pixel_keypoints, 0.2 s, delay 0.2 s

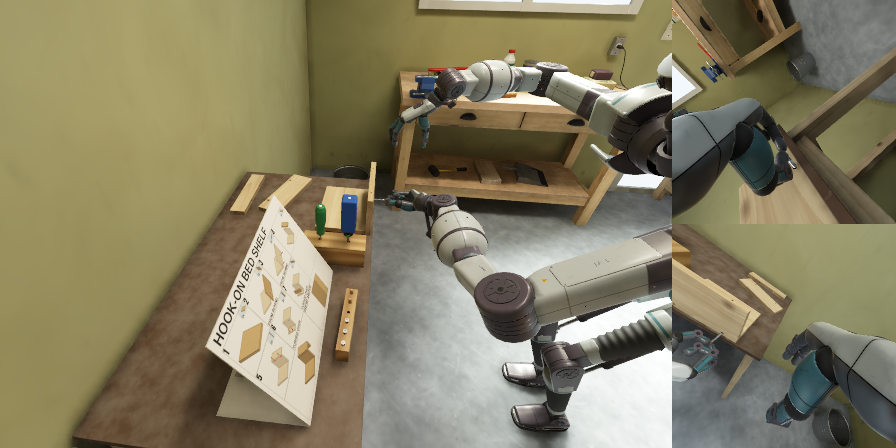R 290 -325 1313, -2 78 63, -99 -9 9, 90, tips 21 3 153, 30 113 155, 6 113 154. L 188 -96 1271, -95 -11 30, -32 38 -87, 0, tips 25 -46 133, 28 -68 136, 9 -56 78. Base. Camera 727, 1 -78 -62

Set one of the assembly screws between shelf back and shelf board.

R576332500587378500557375500t500500500i500500500m500500500 L577464502t501495498i501507495m500500500 B500500500
